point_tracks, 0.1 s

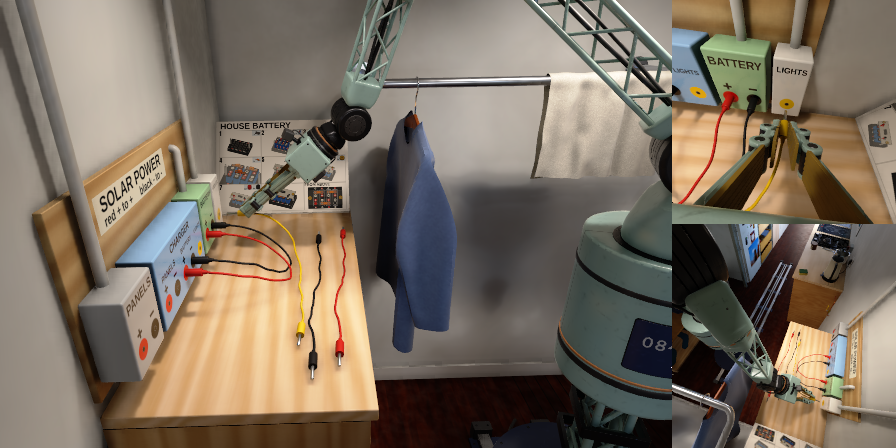R -219 -46 1129, -75 61 25, -2 -40 91, 14. Base. Camera 541, -2 -91 -41
0: (283.7, 175.7, 1.098)
1: (248.9, 207.7, 1.113)
2: (251.0, 202.9, 1.144)
base: (0.000, 0.000, 0.000)

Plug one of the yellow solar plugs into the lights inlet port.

0: (276.8, 176.1, 1.097)
1: (243.0, 207.2, 1.120)
2: (244.4, 204.2, 1.139)
